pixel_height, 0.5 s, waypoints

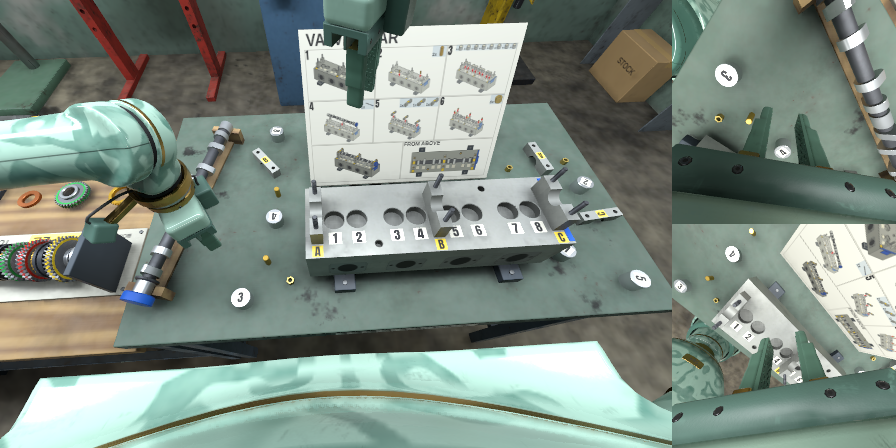R 33 223 327, 1 100 -1, 44 0 90, 28. L -215 408 206, 0 100 0, -56 0 83, 28. Base. Head -3 61. Camera 519, 0 87 49, 100 0 0

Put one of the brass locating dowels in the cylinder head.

R320118239501602501500 L210240091501507500500 B500500500
